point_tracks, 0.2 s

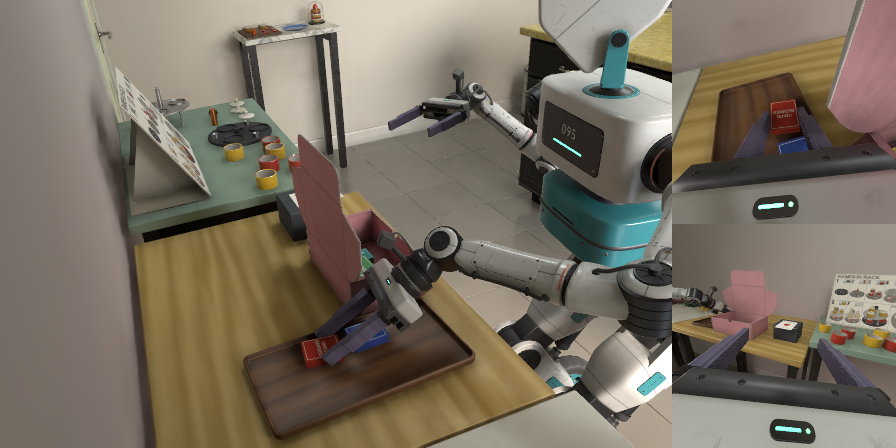R 199 -253 1480, -74 44 -51, -65 -24 72, 128. L -14 205 959, -76 64 14, -23 -47 86, 52. Base. Camera 673, -8 -87 -49
0: (439.8, 111.5, 1.541)
1: (432.4, 130.4, 1.426)
2: (390.4, 123.7, 1.533)
10: (381.0, 300.1, 0.942)
11: (322.4, 330.2, 0.990)
12: (331.4, 357.5, 0.928)
base: (0.000, 0.000, 0.000)

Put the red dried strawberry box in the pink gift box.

10: (381.0, 299.9, 0.942)
11: (322.6, 330.6, 0.988)
12: (331.2, 356.8, 0.930)
